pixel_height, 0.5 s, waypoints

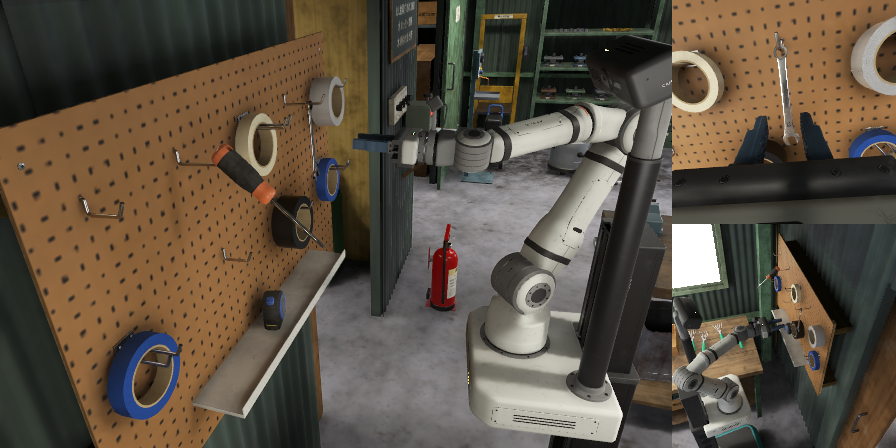R 39 302 992, -96 -4 28, 27 4 96, 34. Camera 641, -2 44 90, 100 4 0

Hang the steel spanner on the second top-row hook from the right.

R362141340500501500500
